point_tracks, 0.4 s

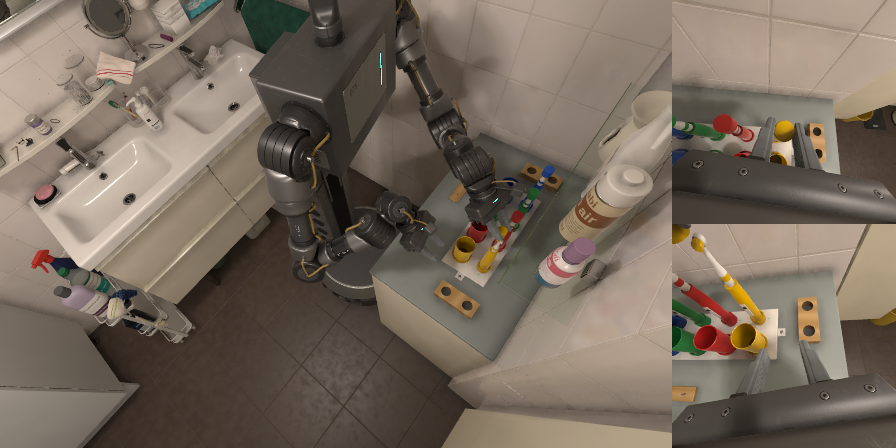R 290 76 978, 67 59 45, -49 81 -34, 42. L 429 18 873, 54 74 40, -74 64 -20, 25. Base. Camera 1093, -16 -46 -88
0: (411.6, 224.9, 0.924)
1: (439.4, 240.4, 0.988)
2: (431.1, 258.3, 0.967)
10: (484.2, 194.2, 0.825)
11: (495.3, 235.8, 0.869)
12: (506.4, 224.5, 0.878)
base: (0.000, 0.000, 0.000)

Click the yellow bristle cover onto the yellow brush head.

0: (411.7, 224.8, 0.924)
1: (439.4, 240.3, 0.988)
2: (431.2, 258.2, 0.967)
10: (486.6, 197.7, 0.820)
11: (498.9, 238.2, 0.865)
12: (507.6, 229.4, 0.872)
